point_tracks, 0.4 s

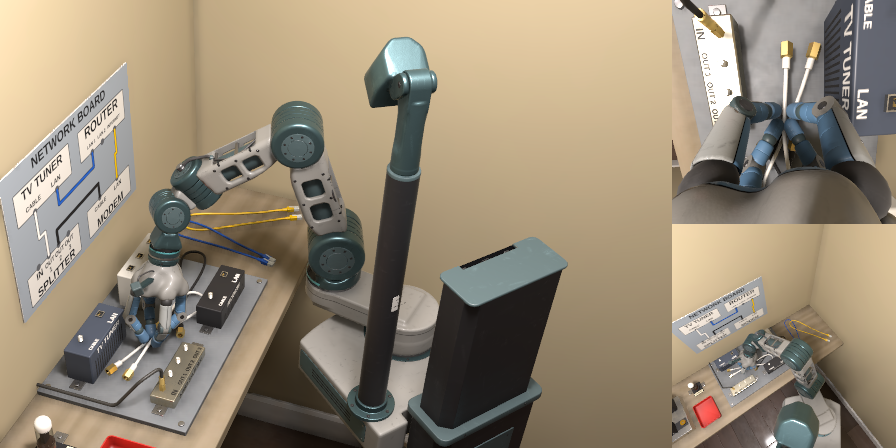R -359 218 1761, -18 93 33, -46 -37 81, 12, tips 0 -18 158, 18 0 157, 0 13 156, -13 0 157. Base. Camera 1312, 7 -79 -61
0: (159.8, 278.3, 1.721)
1: (155.1, 337.4, 1.748)
2: (150.3, 329.8, 1.773)
3: (0.000, -0.018, 0.158)
4: (0.018, 0.000, 0.157)
5: (0.000, 0.013, 0.156)
6: (-0.013, 0.000, 0.157)
base: (0.000, 0.000, 0.000)

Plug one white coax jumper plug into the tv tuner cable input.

0: (159.8, 279.4, 1.723)
1: (154.1, 337.0, 1.754)
2: (151.1, 332.1, 1.770)
5: (0.000, 0.000, 0.149)
6: (0.001, 0.000, 0.149)
